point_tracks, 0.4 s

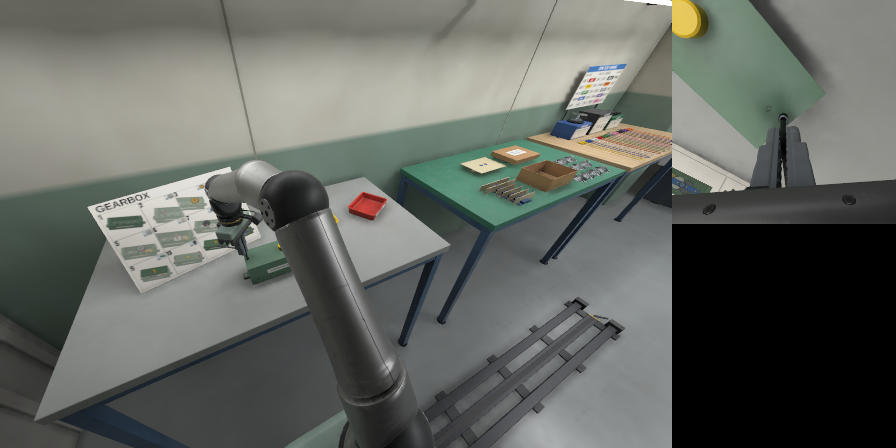R -299 84 753, 0 78 62, -17 61 -77, 4. Base. Camera 651, 0 -78 -62
0: (231.5, 219.6, 0.678)
1: (243.5, 246.6, 0.762)
2: (239.9, 251.9, 0.743)
base: (0.000, 0.000, 0.000)

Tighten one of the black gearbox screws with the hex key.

0: (232.5, 222.4, 0.685)
1: (244.0, 249.3, 0.767)
2: (241.1, 253.6, 0.752)
